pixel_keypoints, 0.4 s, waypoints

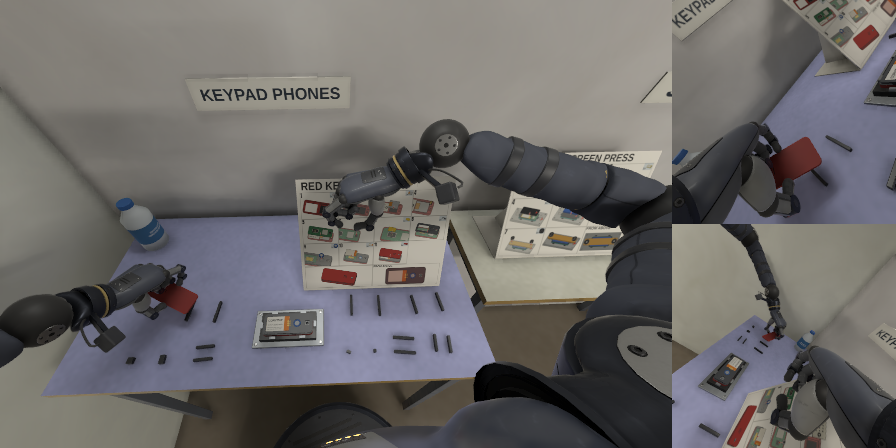R 21 10 503, -24 72 66, -97 -14 -20, 10, tips 17 30 107, 18 65 107, 7 44 74, -10 40 66, -21 39 60. L -367 161 588, 6 51 86, -40 80 -45, 26, tips 16 -19 107, 16 -75 108, 7 -45 63, -10 -41 57, -22 -42 51. Base. Head -19 49. Camera 608, 0 -66 -75

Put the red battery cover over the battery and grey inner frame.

R530429501t500500500i500500500m500500500r500500499l500500500 L338557516358583535370571515t500494499i501506498m500500500r500499499l500500500 E500500
